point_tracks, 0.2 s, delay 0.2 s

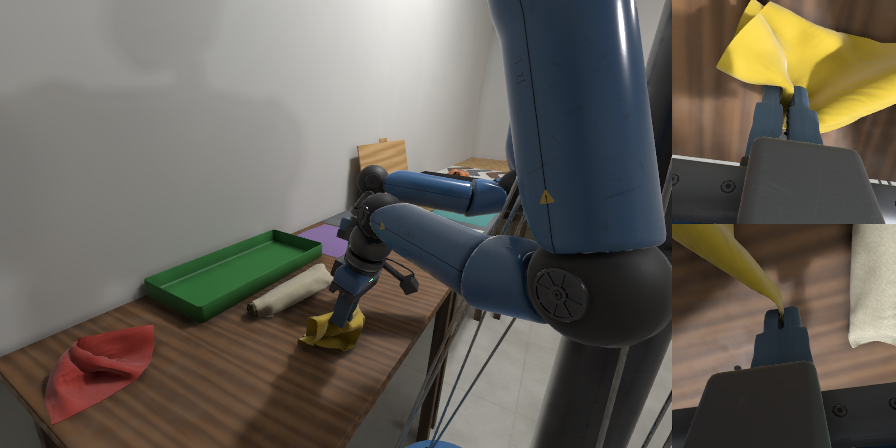R 34 114 853, -24 96 17, -83 -29 48, 3. L 11 177 668, -28 85 45, 54 -24 81, 9. Base. Camera 456, 4 -95 -32
0: (361.5, 222.6, 0.833)
1: (353.1, 271.6, 0.848)
2: (345.2, 268.3, 0.859)
10: (360.4, 265.8, 0.614)
11: (344.6, 312.6, 0.679)
12: (336.6, 319.5, 0.656)
base: (0.000, 0.000, 0.000)

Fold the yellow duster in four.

0: (363.5, 231.4, 0.864)
1: (355.7, 279.4, 0.868)
2: (348.0, 276.6, 0.879)
10: (373.5, 279.5, 0.631)
11: (355.3, 323.8, 0.695)
12: (349.1, 329.8, 0.675)
